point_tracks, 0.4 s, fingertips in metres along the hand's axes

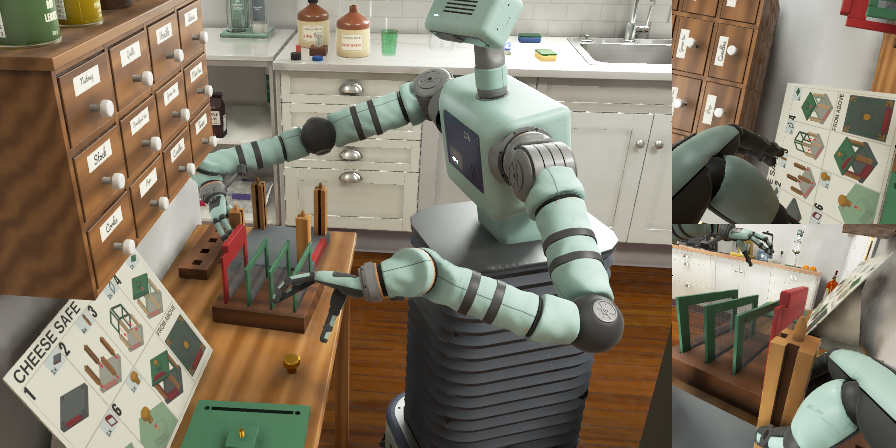R -228 33 1610, 56 80 19, -20 35 -92, 22, tips 13 22 104, 18 57 105, 4 56 105. L -56 152 1117, -63 77 4, 76 63 -14, 81, tips 13 10 103, 18 -89 104, 3 -90 105. Base. Camera 1583, 0 -89 -45
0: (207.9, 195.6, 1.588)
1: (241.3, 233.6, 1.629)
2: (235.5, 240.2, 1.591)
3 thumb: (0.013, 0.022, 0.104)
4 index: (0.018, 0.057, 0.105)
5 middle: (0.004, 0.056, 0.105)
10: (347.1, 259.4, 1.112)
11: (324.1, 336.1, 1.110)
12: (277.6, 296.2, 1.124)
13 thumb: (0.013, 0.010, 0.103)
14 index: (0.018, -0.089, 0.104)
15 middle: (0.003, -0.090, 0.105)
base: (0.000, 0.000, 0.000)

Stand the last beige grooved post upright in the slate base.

0: (207.4, 195.4, 1.587)
1: (241.1, 233.1, 1.631)
2: (234.6, 240.4, 1.588)
3 thumb: (0.014, 0.019, 0.104)
4 index: (0.018, 0.059, 0.105)
5 middle: (0.004, 0.058, 0.105)
10: (346.6, 259.7, 1.112)
11: (323.7, 336.4, 1.110)
12: (277.1, 296.6, 1.124)
15 middle: (0.003, -0.089, 0.105)
